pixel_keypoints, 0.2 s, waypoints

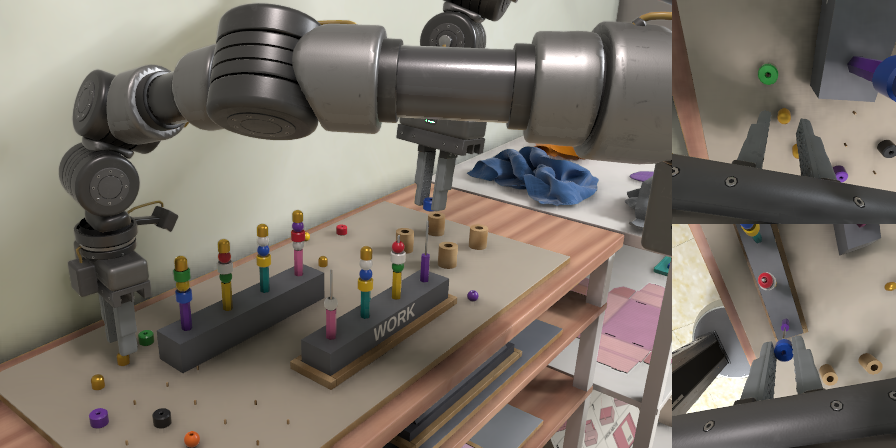R 129 -34 965, -10 95 30, -69 -28 67, 18. L -265 140 879, 0 92 39, 63 30 -72, 28. Base. Camera 521, 0 -92 -39

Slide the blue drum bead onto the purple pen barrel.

R604337499600473501581464497 L275553506 B500500500
